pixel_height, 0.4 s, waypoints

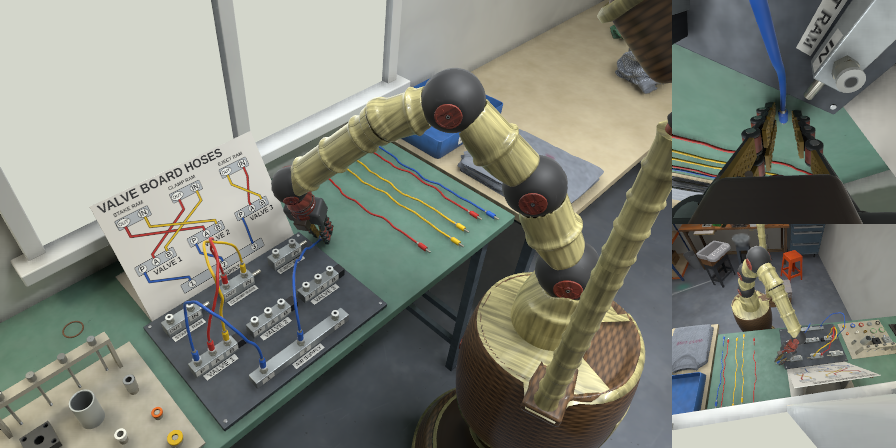R -46 1022 1038, 22 90 38, -94 9 32, 22. Base. Camera 1049, 0 69 72, 100 1 0

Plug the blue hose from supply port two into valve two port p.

R320232027501500500478 B500500500
